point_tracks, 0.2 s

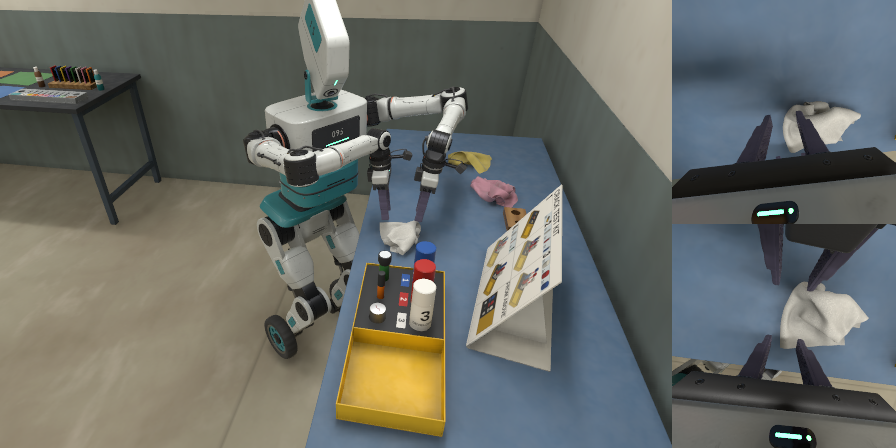R 166 -42 1518, 15 83 54, -18 56 -81, 46. L 274 -36 1496, -12 80 59, -21 56 -80, 45. Base. Camera 888, -1 -82 -57
0: (381.6, 178.8, 1.453)
1: (385.9, 205.3, 1.545)
2: (384.0, 216.0, 1.491)
10: (427.2, 180.9, 1.426)
11: (418.0, 217.6, 1.470)
12: (419.1, 206.9, 1.522)
base: (0.000, 0.000, 0.000)

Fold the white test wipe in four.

10: (425.8, 183.3, 1.422)
11: (416.8, 220.1, 1.467)
12: (417.5, 209.2, 1.519)
